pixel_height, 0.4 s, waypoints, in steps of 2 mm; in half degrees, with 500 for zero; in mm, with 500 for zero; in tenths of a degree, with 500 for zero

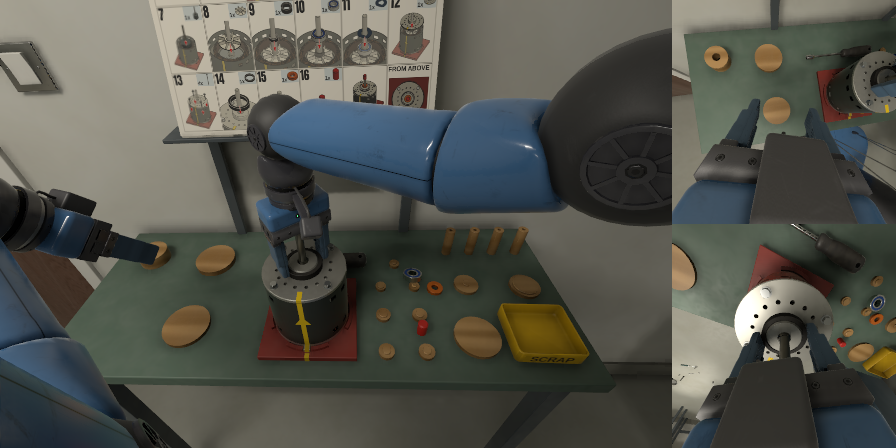R -73 369 364, 1 100 0, 84 -1 54, 62. L -321 304 332, 20 82 54, 94 0 -34, 66. Base. Camera 1314, -3 64 77, 100 5 0

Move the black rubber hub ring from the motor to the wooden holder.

R293206525500500500490 L127247505 B500500500
